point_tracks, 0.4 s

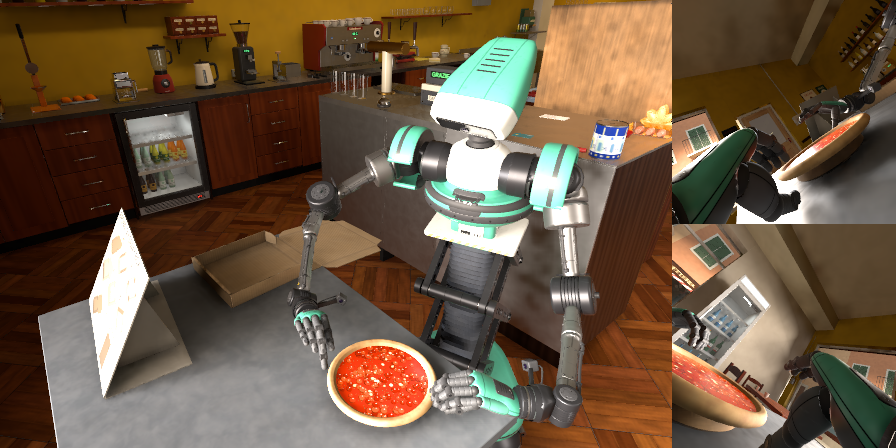R -21 290 934, 23 79 -57, 9 -60 -80, 96, tips 15 -12 123, 21 105 124, 4 107 126, -13 107 122, -28 104 102. L 217 356 854, -80 49 35, 59 75 31, 39, tips 15 -20 124, 21 -74 125, 4 -74 125, -13 -75 121, -28 -77 109. Base. Camera 1532, -3 -89 -46
0: (314.1, 305.7, 1.002)
1: (323.5, 363.5, 0.980)
2: (327.1, 345.0, 0.887)
3: (0.015, -0.012, 0.123)
4: (0.021, 0.105, 0.124)
5: (0.004, 0.107, 0.126)
6: (-0.013, 0.107, 0.122)
7: (-0.028, 0.104, 0.102)
10: (498.1, 378.2, 0.812)
11: (449.9, 408.5, 0.864)
12: (434.9, 390.4, 0.845)
13: (0.015, -0.020, 0.124)
14: (0.021, -0.074, 0.125)
15: (0.004, -0.074, 0.125)
16: (-0.013, -0.075, 0.121)
17: (-0.028, -0.077, 0.109)
base: (0.000, 0.000, 0.000)

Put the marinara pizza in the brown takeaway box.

0: (316.8, 308.9, 0.996)
1: (326.0, 367.2, 0.974)
2: (329.7, 349.0, 0.881)
4: (0.021, 0.106, 0.125)
5: (0.004, 0.106, 0.125)
7: (-0.028, 0.104, 0.103)
10: (491.5, 378.9, 0.815)
11: (444.0, 409.0, 0.867)
12: (428.7, 390.9, 0.848)
13: (0.015, -0.019, 0.124)
16: (-0.012, -0.075, 0.121)
